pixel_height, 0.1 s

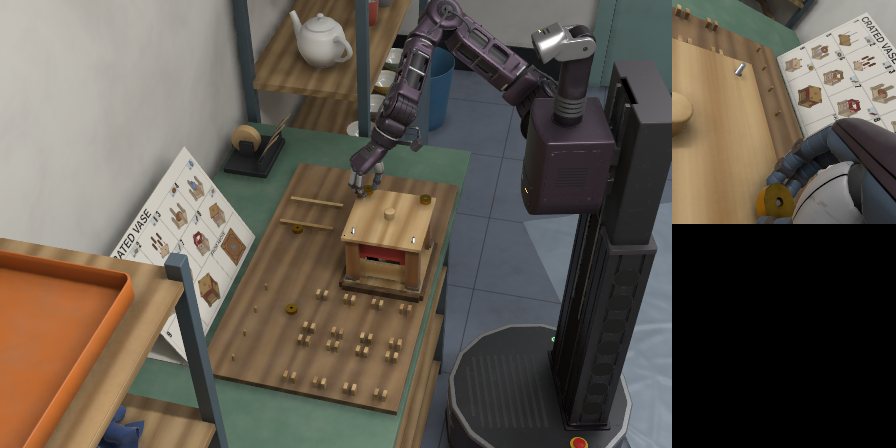R 24 1278 1541, 1 100 1, -86 1 -50, 19, tips 12 23 104, 20 55 105, 5 56 105, -8 33 49, -18 34 44. Base. Camera 1468, -3 67 74, 100 4 0

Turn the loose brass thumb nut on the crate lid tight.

R367188190500551501485t501511497i499493498m499492497r500501499l500500500 B500500500
